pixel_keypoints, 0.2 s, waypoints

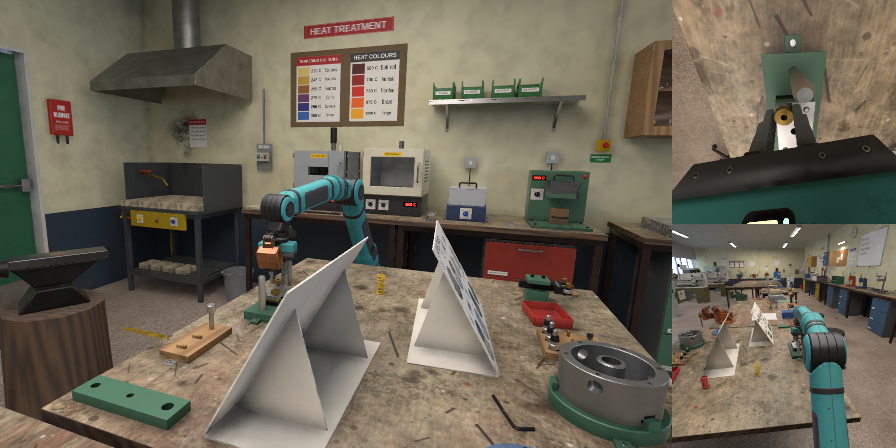R -179 173 1187, -2 99 17, 99 4 -15, 24. Base. Camera 445, 2 -99 -17

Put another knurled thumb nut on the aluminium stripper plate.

R440526500439581502443583497 B500500500
